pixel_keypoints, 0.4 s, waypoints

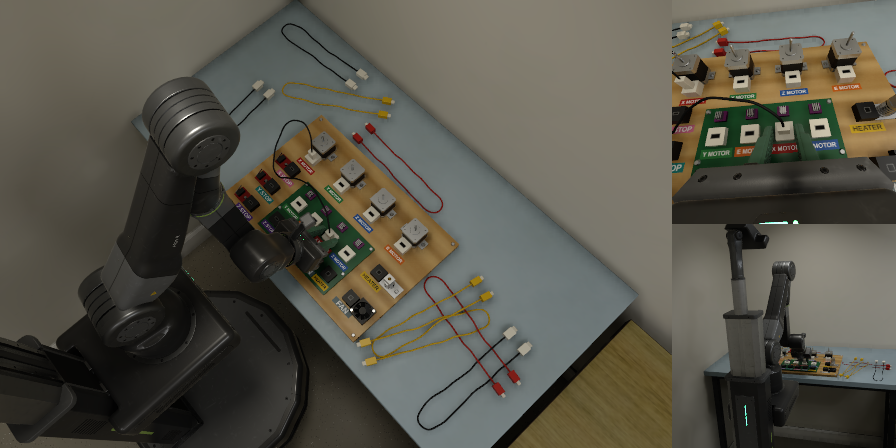R -22 28 1276, 55 -16 82, 66 68 -32, 30. Base. Camera 1237, -7 -37 -93

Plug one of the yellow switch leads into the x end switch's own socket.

R453530488479503489495526489 B500500500
